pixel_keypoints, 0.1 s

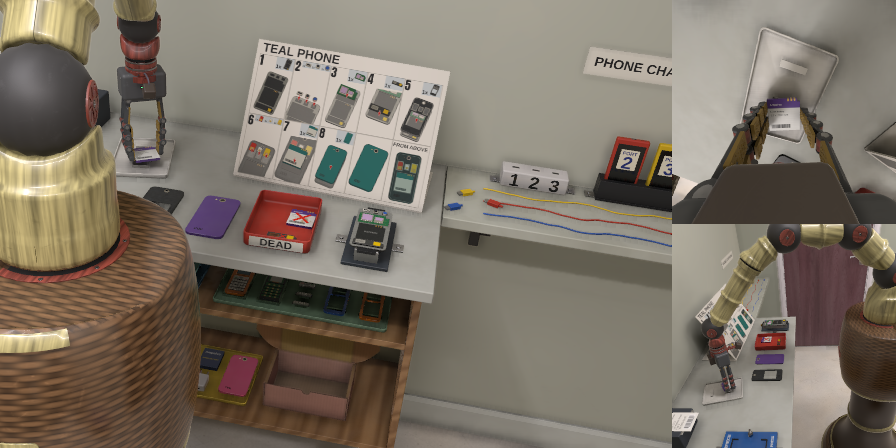R -416 -168 1667, -10 83 54, 90 -16 40, 51. Base. Camera 831, 9 -84 -53

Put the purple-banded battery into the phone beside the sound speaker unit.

R316290483304371485332367483 B500500500
